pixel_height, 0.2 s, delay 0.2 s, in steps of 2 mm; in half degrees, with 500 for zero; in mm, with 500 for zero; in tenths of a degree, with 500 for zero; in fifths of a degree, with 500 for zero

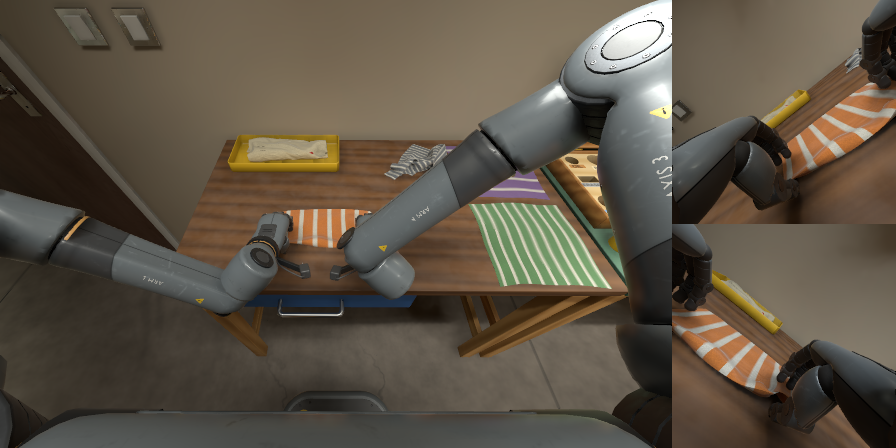R 68 536 372, 0 93 37, -1 -37 93, 30, tips 17 23 123, 26 70 125, 6 70 124, -15 70 121. L -127 535 376, 0 93 38, 0 38 -93, 31, tips 17 -23 123, 26 -71 125, 6 -70 125, -15 -70 122. Base. Head 0 52. Camera 1417, 0 79 62, 100 0 0

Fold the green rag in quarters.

R363245441481500500501t500500500i500500500m500501500r500501500 L284244441481500500499t500500500i500501500m500500500r500500500 B500500500 E501500
